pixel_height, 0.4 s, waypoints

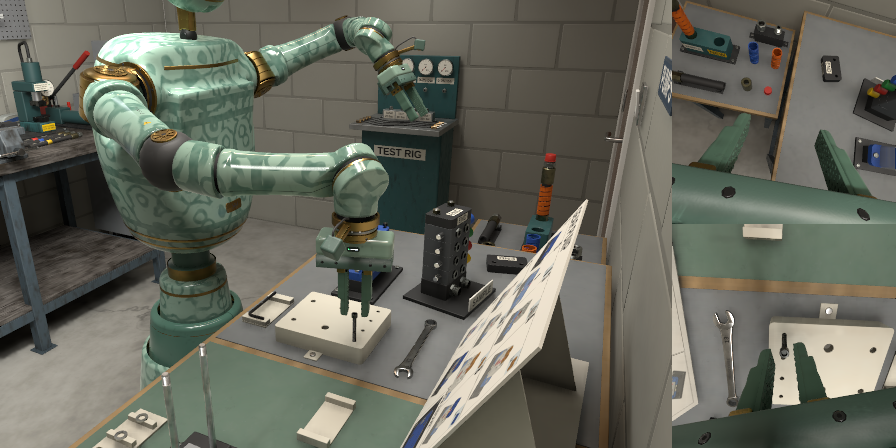R 28 414 732, 0 100 0, -98 0 17, 21. L 195 210 1303, 51 82 -26, -44 -1 -90, 67. Base. Camera 506, 0 35 93, 100 0 0

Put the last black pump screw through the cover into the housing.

R354309086500500500500 L417112296 B500500500
